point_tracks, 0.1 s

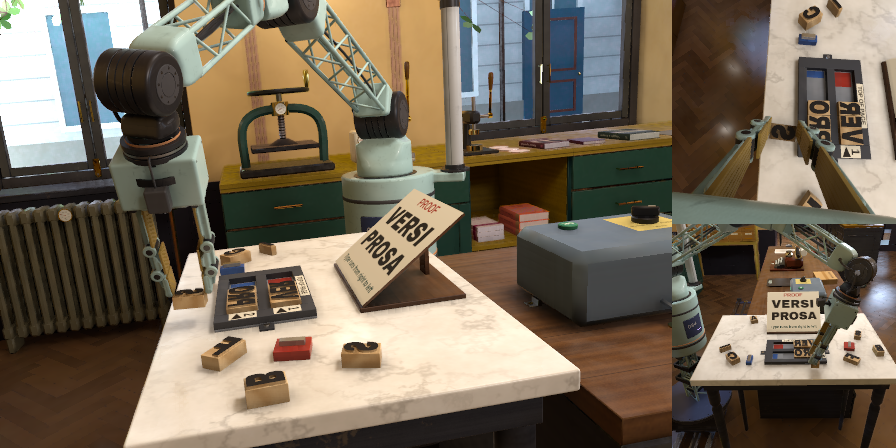R -247 90 921, 4 82 57, 99 -8 6, 50. Base. Camera 356, -8 -97 -23
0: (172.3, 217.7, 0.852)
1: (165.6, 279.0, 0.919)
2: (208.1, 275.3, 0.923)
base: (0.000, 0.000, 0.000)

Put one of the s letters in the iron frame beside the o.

0: (168.4, 211.5, 0.854)
1: (168.9, 271.4, 0.926)
2: (206.3, 270.1, 0.919)
